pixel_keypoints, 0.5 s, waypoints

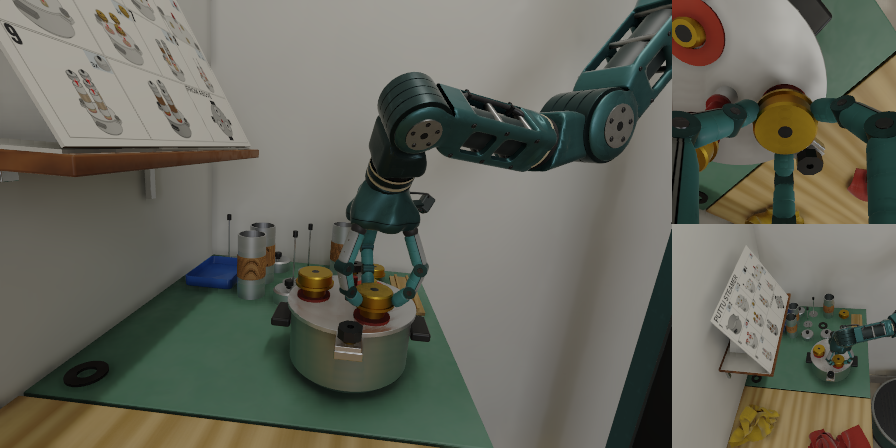R 53 93 480, -8 97 22, 15 23 -96, 48, tips 0 -32 152, 29 17 152, -27 16 152. Base. Camera 341, 7 -97 -22

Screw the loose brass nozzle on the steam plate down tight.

R546471495537582502536613491t500498500i502502500m497501500 B500500500
